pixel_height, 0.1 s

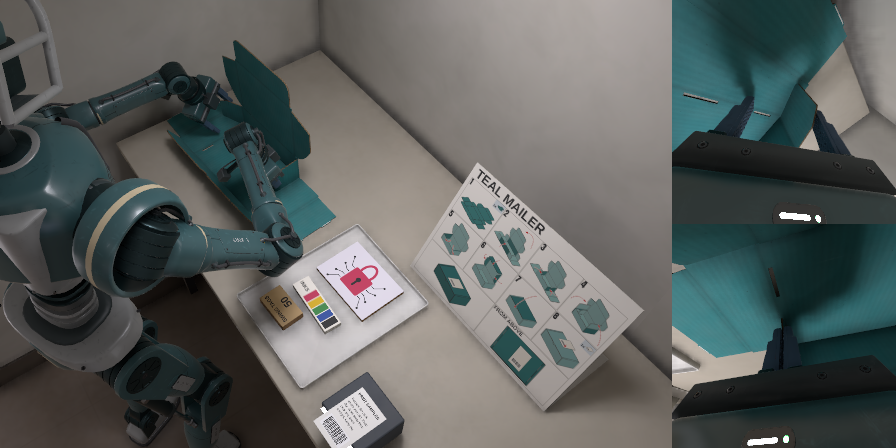R -171 1191 991, 25 95 20, -63 0 77, 2. L -329 1188 1227, 36 88 31, 36 -44 82, 80. Base. Camera 1234, -1 81 59, 100 2 0

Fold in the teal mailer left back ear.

R274182038498500501498 L220123046475456495499
